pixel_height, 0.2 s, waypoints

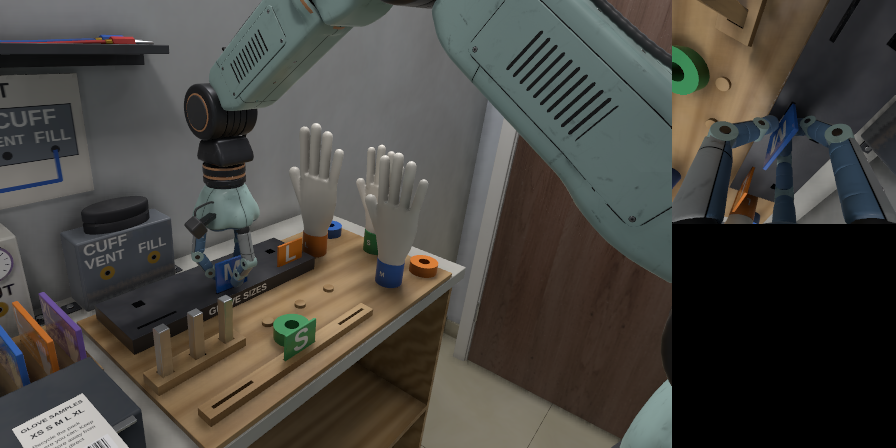R -139 371 623, 3 100 -3, -73 4 68, 10, tips 0 -15 145, 9 7 143, -11 7 144. Camera 424, 3 40 92, 100 -7 0

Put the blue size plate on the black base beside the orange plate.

R229274053500500500508t500497501i506502502m497502502
